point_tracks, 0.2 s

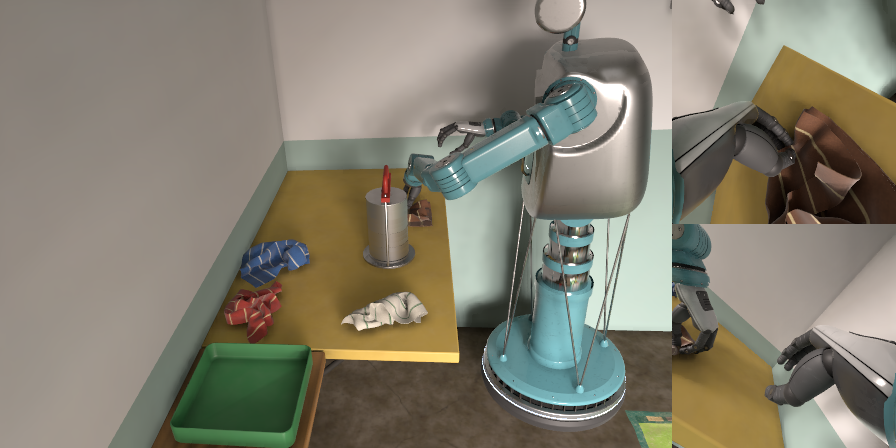R 379 -259 1899, -60 65 46, -79 -58 -21, 37, tips 15 21 124, 21 73 125, 4 73 125. L 235 -62 1829, -18 83 52, -6 52 -85, 6, tips 16 -40 120, 21 -60 123, 4 -64 123. Base. Camera 865, -8 -87 -48
0: (471.2, 121.1, 1.843)
1: (452.3, 152.1, 1.905)
2: (439.8, 141.9, 1.893)
3: (0.015, 0.021, 0.124)
4: (0.021, 0.073, 0.125)
5: (0.004, 0.073, 0.125)
10: (415.9, 172.0, 1.766)
11: (406.7, 206.1, 1.818)
12: (406.3, 202.2, 1.840)
13: (0.016, -0.040, 0.120)
14: (0.021, -0.060, 0.123)
15: (0.004, -0.064, 0.123)
base: (0.000, 0.000, 0.000)

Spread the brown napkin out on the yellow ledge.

0: (471.1, 121.1, 1.843)
1: (452.3, 152.1, 1.905)
2: (439.7, 141.9, 1.893)
3: (0.015, 0.020, 0.124)
10: (415.9, 173.7, 1.763)
11: (406.6, 207.4, 1.818)
12: (406.3, 204.4, 1.835)
13: (0.017, -0.045, 0.119)
14: (0.021, -0.053, 0.122)
15: (0.004, -0.060, 0.123)
